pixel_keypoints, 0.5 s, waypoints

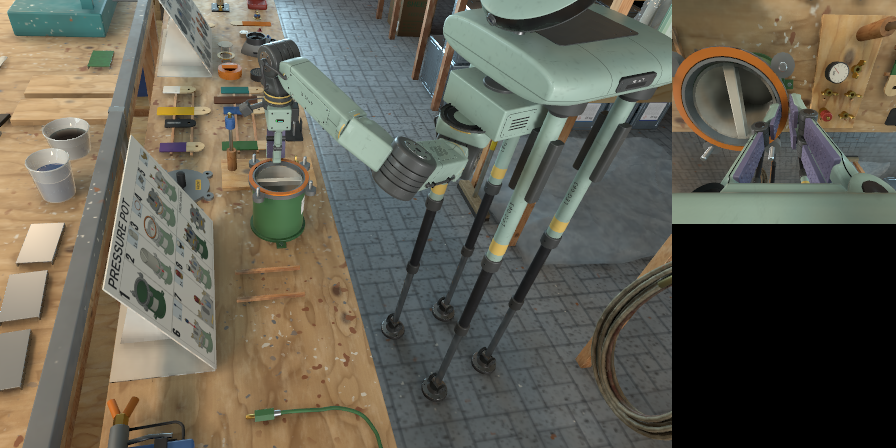R -145 -169 1214, -11 72 68, -19 -69 70, 13. Base. Camera 879, 10 -73 -67

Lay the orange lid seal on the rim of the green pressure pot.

R434307480434386473432364490 B500500500
